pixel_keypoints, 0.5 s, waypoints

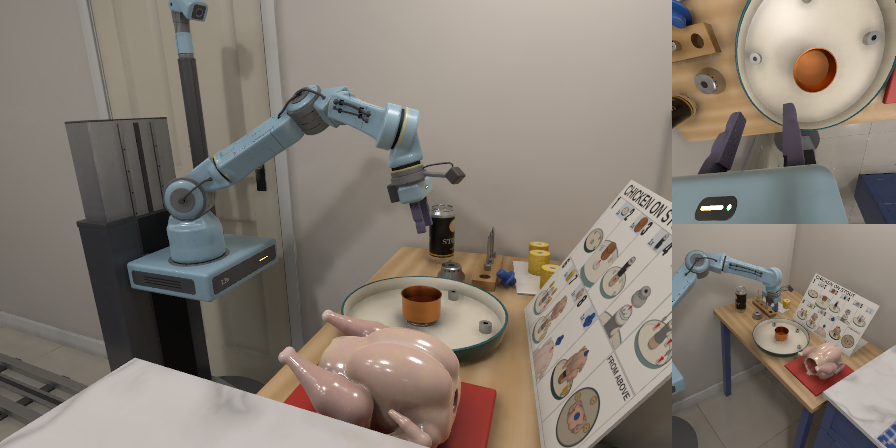R 167 4 806, 27 95 15, -41 26 -87, 46. Base. Camera 401, -5 -96 -26

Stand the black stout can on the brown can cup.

R571406646593468657599481646 B500500500
